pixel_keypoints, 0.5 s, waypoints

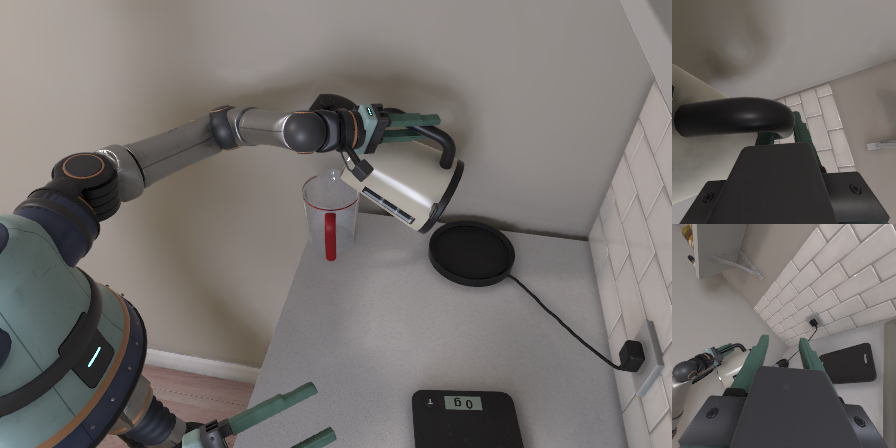R -24 212 600, 89 -37 27, 38 93 4, 44. L 161 -169 938, 93 -10 36, 25 -56 -79, 23. Camera 849, -2 -74 -68

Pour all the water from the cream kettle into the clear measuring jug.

R375858499466743499488822499 L511367497579343488576355471
